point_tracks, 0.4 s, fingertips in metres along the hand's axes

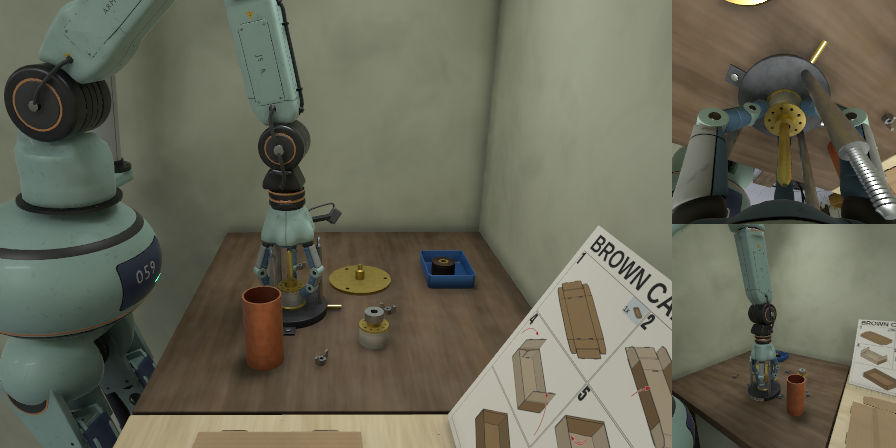R -80 109 930, 0 94 35, 0 35 -94, 40, tips 0 -28 146, 25 14 146, -23 14 146. Camera 1274, 0 -94 -35
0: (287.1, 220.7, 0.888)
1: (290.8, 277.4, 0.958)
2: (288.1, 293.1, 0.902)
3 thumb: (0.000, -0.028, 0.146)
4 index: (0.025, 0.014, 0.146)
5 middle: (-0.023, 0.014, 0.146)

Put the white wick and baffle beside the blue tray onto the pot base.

0: (286.8, 221.2, 0.888)
1: (290.7, 276.9, 0.962)
2: (287.6, 294.7, 0.899)
3 thumb: (0.000, -0.032, 0.146)
4 index: (0.029, 0.017, 0.146)
5 middle: (-0.027, 0.017, 0.146)
